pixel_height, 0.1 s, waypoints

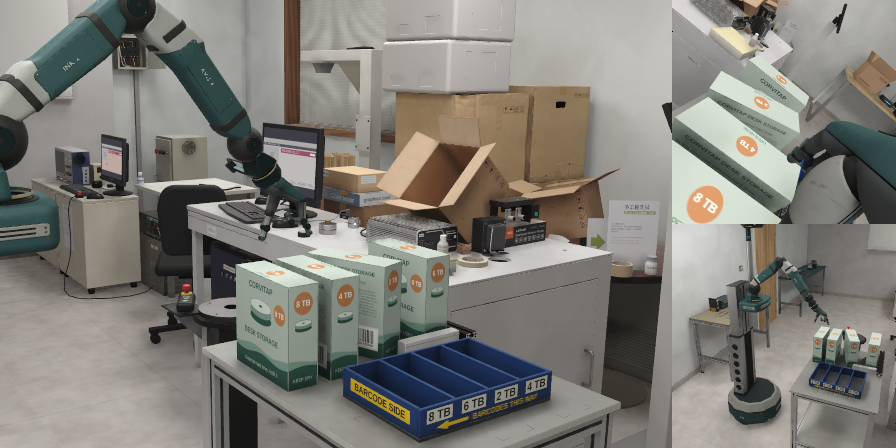R -106 354 1702, -4 100 5, 85 1 52, 72, tips 15 -12 123, 16 105 124, 6 44 75. Base. Camera 696, 0 19 98, 100 -1 0

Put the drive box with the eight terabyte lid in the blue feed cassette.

R275250294501494500499t500500500i500499500m500500500
